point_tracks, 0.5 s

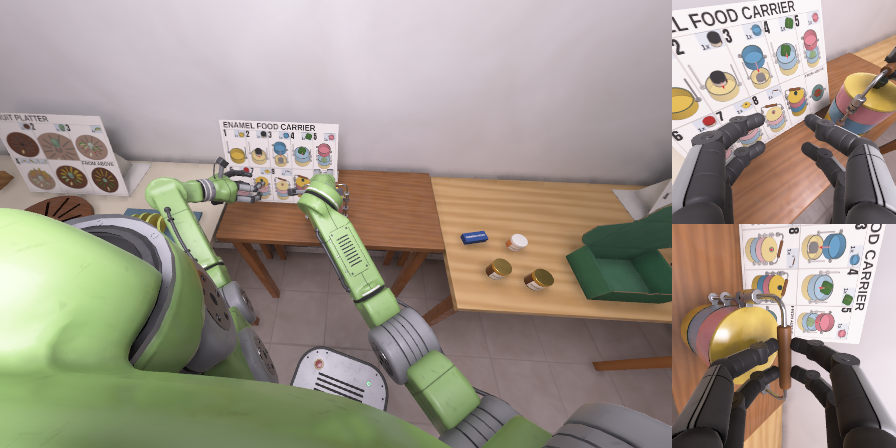R -35 -119 746, -1 -30 95, -1 -95 -30, 10, tips 18 -12 146, 18 14 146, -18 14 146, -18 -12 146. L -264 -126 774, 51 -23 83, 78 53 -34, 43, tips 19 30 147, 18 -30 147, -18 -30 147, -18 29 147. Base. Camera 774, 0 -55 -84
0: (321.9, 191.2, 0.632)
1: (323.7, 189.2, 0.750)
2: (323.4, 179.4, 0.741)
3: (0.018, -0.012, 0.146)
4: (0.018, 0.014, 0.146)
5: (-0.018, 0.014, 0.146)
6: (-0.018, -0.012, 0.146)
10: (218.3, 187.7, 0.675)
11: (259.2, 188.4, 0.763)
12: (245.9, 179.1, 0.785)
13: (0.019, 0.030, 0.147)
14: (0.018, -0.030, 0.147)
15: (-0.018, -0.030, 0.147)
16: (-0.018, 0.029, 0.147)
base: (0.000, 0.000, 0.000)

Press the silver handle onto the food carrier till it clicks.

0: (322.2, 192.8, 0.626)
1: (324.0, 191.0, 0.745)
2: (323.7, 180.2, 0.735)
3: (0.018, -0.013, 0.146)
4: (0.018, 0.015, 0.146)
5: (-0.018, 0.015, 0.146)
6: (-0.018, -0.015, 0.147)
10: (218.3, 187.6, 0.675)
11: (259.2, 188.4, 0.764)
12: (245.9, 179.1, 0.785)
15: (-0.018, -0.031, 0.147)
16: (-0.018, 0.030, 0.147)
